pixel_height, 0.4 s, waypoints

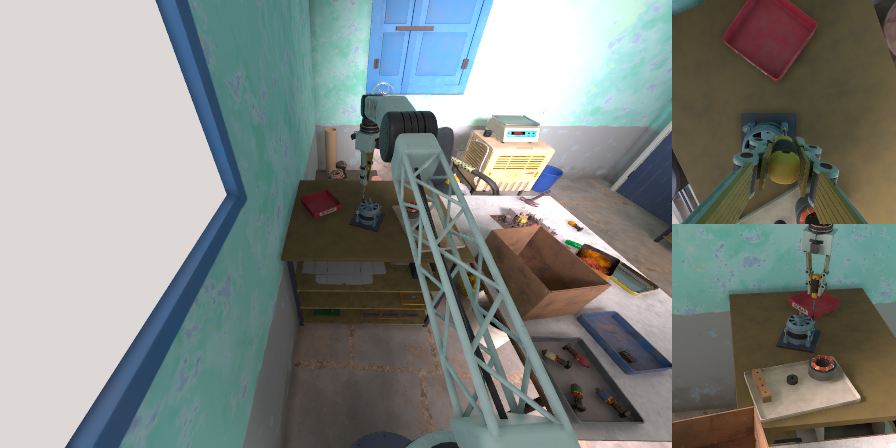R 150 610 1055, 0 100 0, 52 0 85, 29. Base. Camera 837, 0 66 75, 100 0 0

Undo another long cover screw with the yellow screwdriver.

R364179217500494500471 B500500500
